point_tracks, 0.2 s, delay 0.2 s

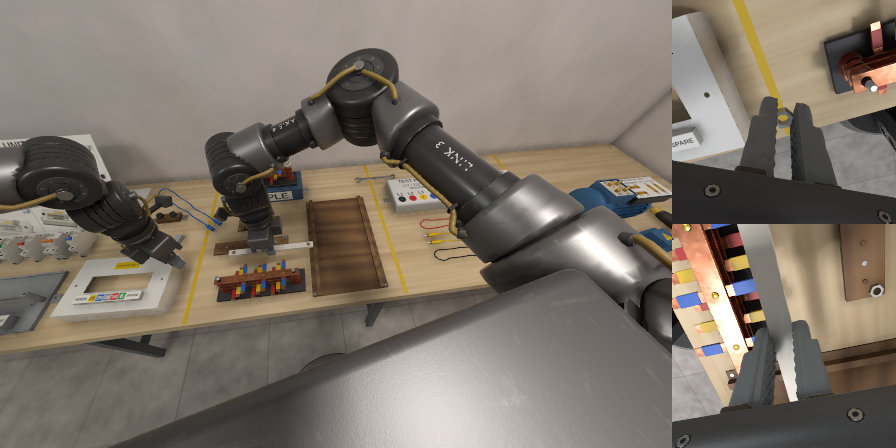R -176 64 607, 0 60 80, -13 -79 59, 15. L -397 94 554, 0 60 80, 91 32 -25, 12. Base. Camera 643, 0 -60 -80
0: (258.1, 219.6, 0.511)
1: (270.0, 252.2, 0.597)
2: (270.5, 241.3, 0.618)
10: (140.7, 233.9, 0.458)
11: (179.4, 263.4, 0.550)
12: (169.9, 258.7, 0.558)
base: (0.000, 0.000, 0.000)

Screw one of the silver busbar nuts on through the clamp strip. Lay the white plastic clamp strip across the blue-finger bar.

0: (235.6, 239.7, 0.479)
1: (251.7, 268.6, 0.569)
2: (252.4, 261.5, 0.581)
10: (141.1, 233.6, 0.458)
11: (177.9, 262.2, 0.552)
12: (171.9, 259.3, 0.557)
